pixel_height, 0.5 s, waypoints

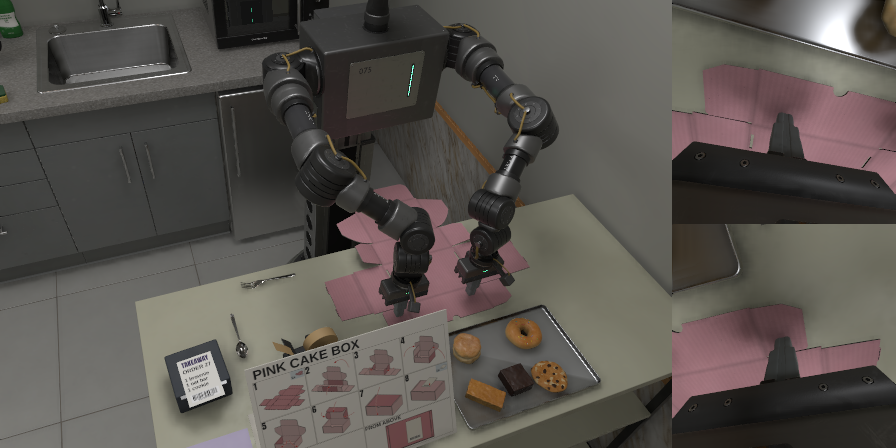R 215 1164 837, 0 100 1, -94 0 -35, 0. L 412 1164 911, 0 100 0, -93 0 -36, 0. Base. Camera 1194, 3 71 70, 100 -5 0

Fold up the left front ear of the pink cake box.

R390316013500500500500 L462295013500500500500 B500500500
